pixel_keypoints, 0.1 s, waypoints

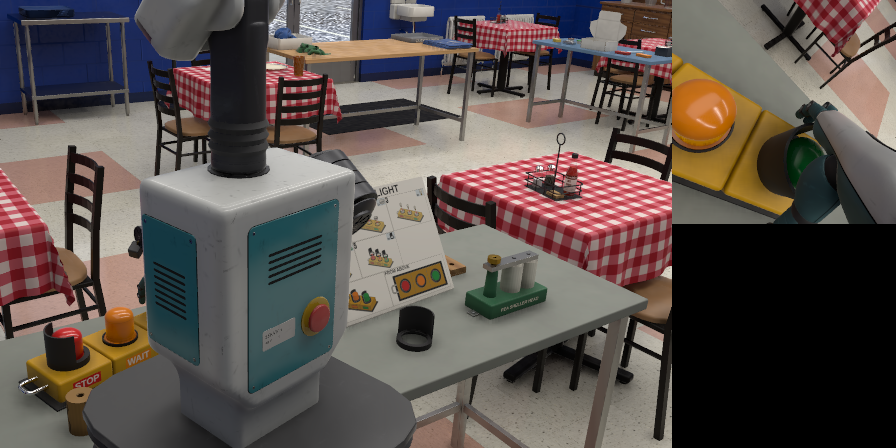R -367 188 1601, 12 97 21, -69 -7 72, 96, tips 15 -36 106, 21 129 107, 4 130 108, -12 131 104, -31 125 83. Base. Camera 854, 4 -93 -37

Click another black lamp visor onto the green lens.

R320558502344644503315631503t500500500i500501501m500500500r500500500l500500500 B501500500
